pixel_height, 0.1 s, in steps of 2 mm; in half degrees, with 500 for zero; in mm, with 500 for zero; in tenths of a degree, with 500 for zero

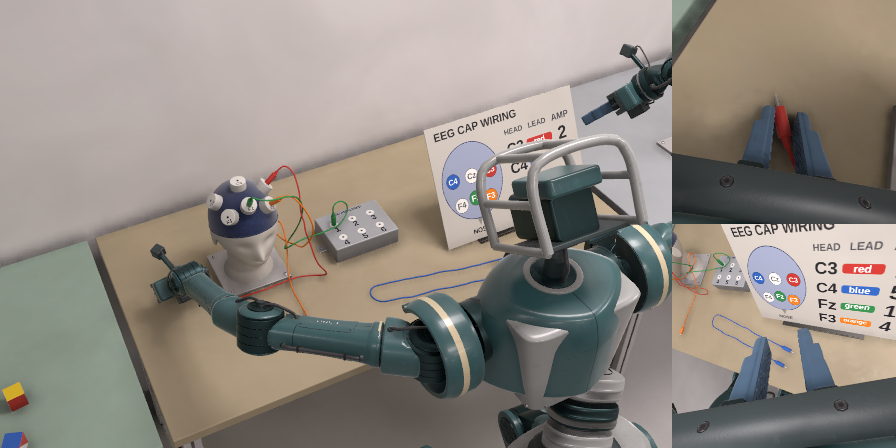R 519 991 1471, -64 71 27, 59 24 77, 27. L -435 1340 1334, -40 70 59, 83 0 56, 19. Base. Camera 2116, -2 66 75, 100 3 0

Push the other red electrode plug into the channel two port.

R591116562 L171285387500500500481 B500500500
